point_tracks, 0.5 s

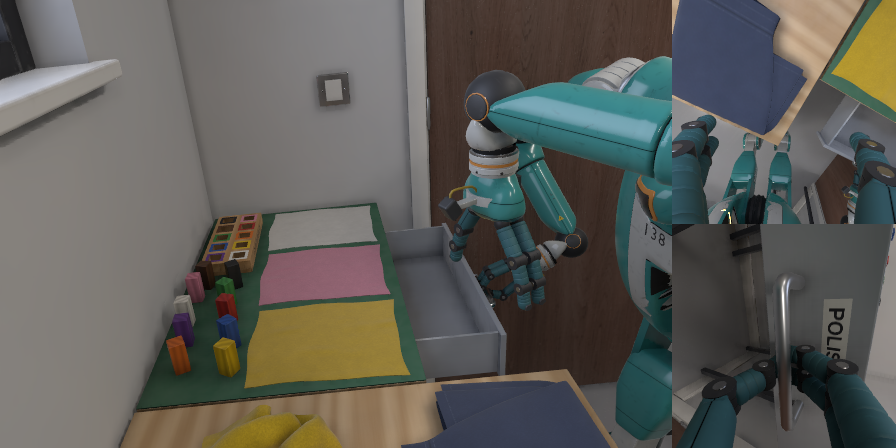R 347 161 1298, -84 51 19, -54 -76 -37, 0, tips 0 -4 143, 12 0 143, -12 0 143. L 212 66 743, 10 91 41, -45 -33 83, 126, tips 0 75 145, 12 -74 147, -12 -74 147. Base. Camera 1415, -10 -91 -41
0: (525.4, 265.6, 1.275)
1: (481.8, 293.2, 1.301)
2: (478.1, 287.3, 1.294)
3: (0.000, -0.004, 0.143)
4: (0.012, 0.000, 0.143)
5: (-0.012, 0.000, 0.143)
10: (491.8, 189.6, 0.694)
11: (455.9, 251.6, 0.803)
12: (530.0, 294.5, 0.682)
13: (0.000, 0.075, 0.145)
14: (0.012, -0.074, 0.147)
15: (-0.012, -0.074, 0.147)
base: (0.000, 0.000, 0.000)

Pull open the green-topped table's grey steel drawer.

0: (530.4, 264.2, 1.274)
1: (486.7, 292.1, 1.300)
2: (483.1, 286.2, 1.293)
3: (0.000, 0.021, 0.126)
4: (0.012, -0.015, 0.133)
5: (-0.012, -0.015, 0.133)
10: (492.4, 189.4, 0.693)
11: (456.4, 251.4, 0.803)
12: (530.6, 294.4, 0.681)
